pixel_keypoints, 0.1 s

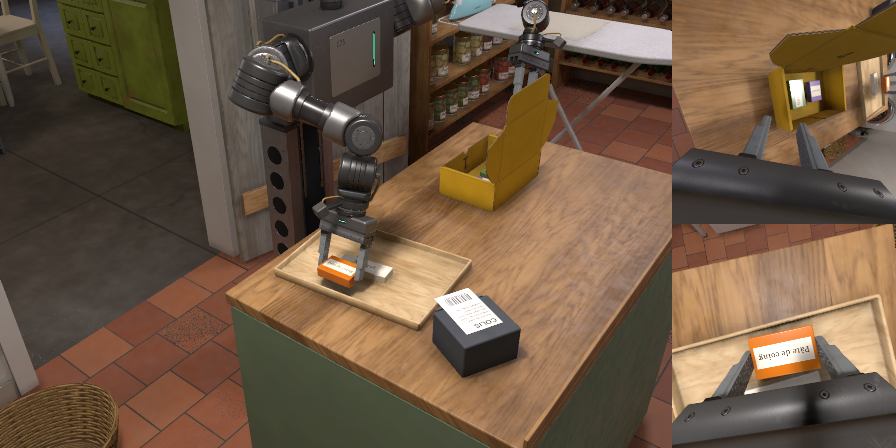R 10 92 1467, -16 95 28, -81 -29 51, 83. L 505 -352 1871, -16 99 -1, -83 -14 -53, 36. Base. Camera 920, -4 -84 -54

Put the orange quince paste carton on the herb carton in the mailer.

R513462489523555490485534488 L692238500 B500500500
